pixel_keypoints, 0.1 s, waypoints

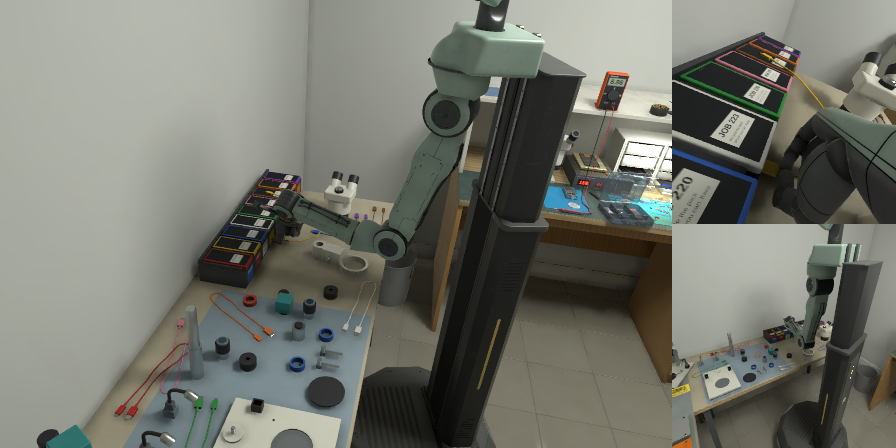R -190 58 1758, -28 80 53, 31 -45 84, 0, tips 21 46 128, 25 65 130, 8 53 80, -13 50 72. Base. Camera 1745, 6 -85 -52

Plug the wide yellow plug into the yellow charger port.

R453481499444526497447520502t501491501i498510501m500502507r500499507 B500500500
